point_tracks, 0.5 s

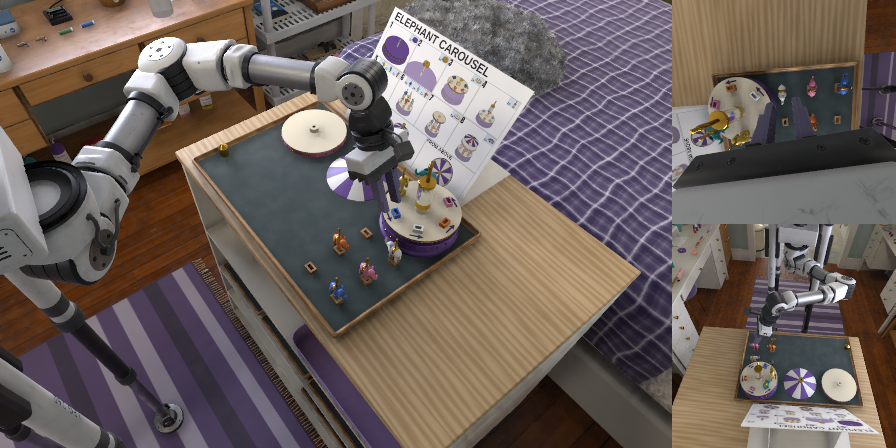R 97 -42 874, 25 78 57, -71 55 -44, 23. Base. Camera 858, 0 -62 -79
0: (374.7, 141.9, 0.806)
1: (395.8, 193.6, 0.884)
2: (380.3, 206.1, 0.865)
base: (0.000, 0.000, 0.000)

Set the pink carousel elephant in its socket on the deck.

0: (357.1, 185.9, 0.833)
1: (377.9, 238.2, 0.899)
2: (358.2, 247.4, 0.886)
